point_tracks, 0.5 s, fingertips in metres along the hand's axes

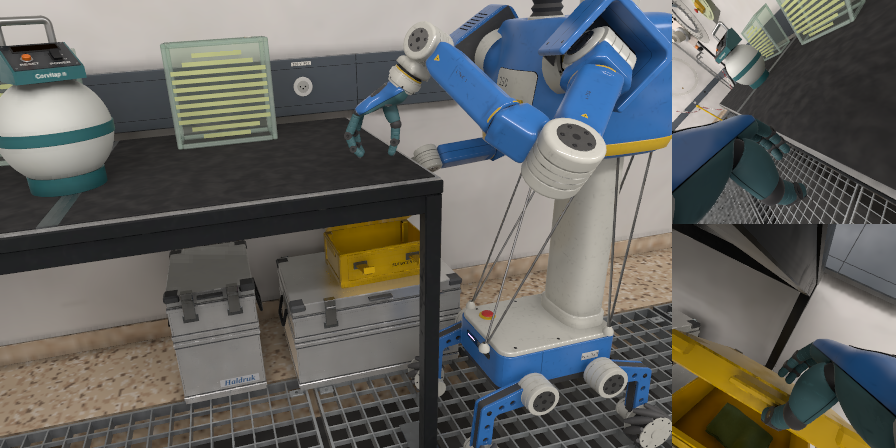R 171 -87 1687, -30 83 46, -26 -54 80, 48, tips 15 15 125, 21 78 126, 4 78 126. L 81 -152 1045, 6 92 38, 98 2 -20, 48, tips 15 -15 125, 21 -78 126, 4 -78 125. Base. Camera 1172, -6 -93 -37
0: (400.4, 164.0, 1.632)
1: (390.8, 201.7, 1.659)
2: (383.7, 191.4, 1.714)
3 thumb: (0.015, 0.015, 0.125)
4 index: (0.021, 0.078, 0.126)
5 middle: (0.004, 0.078, 0.126)
10: (373.0, 87.8, 0.999)
11: (391.7, 148.0, 1.038)
12: (358.4, 148.4, 1.052)
13 thumb: (0.015, -0.015, 0.125)
14 index: (0.021, -0.078, 0.126)
15 middle: (0.004, -0.078, 0.125)
base: (0.000, 0.000, 0.000)

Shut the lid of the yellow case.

0: (404.5, 184.6, 1.601)
1: (393.6, 218.9, 1.660)
2: (387.0, 204.4, 1.702)
3 thumb: (0.016, 0.017, 0.125)
4 index: (0.021, 0.079, 0.126)
5 middle: (0.004, 0.079, 0.125)
10: (373.0, 87.8, 0.999)
11: (391.6, 148.0, 1.038)
12: (358.5, 148.4, 1.052)
13 thumb: (0.015, -0.016, 0.125)
15 middle: (0.004, -0.078, 0.126)
